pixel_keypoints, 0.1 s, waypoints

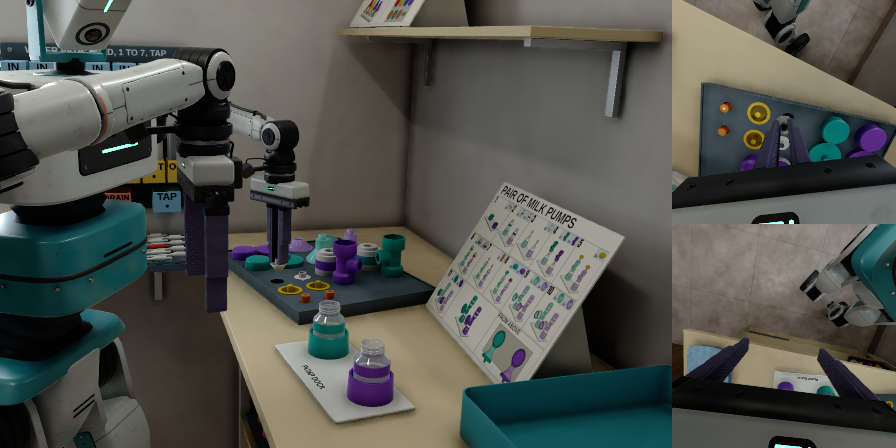R -166 74 907, -3 97 25, -35 -25 90, 128. L -122 70 1521, -3 97 25, -76 -18 62, 15. Base. Camera 529, 3 -97 -25

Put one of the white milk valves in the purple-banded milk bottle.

R369448500 L452453457446536458455541459 B501500500
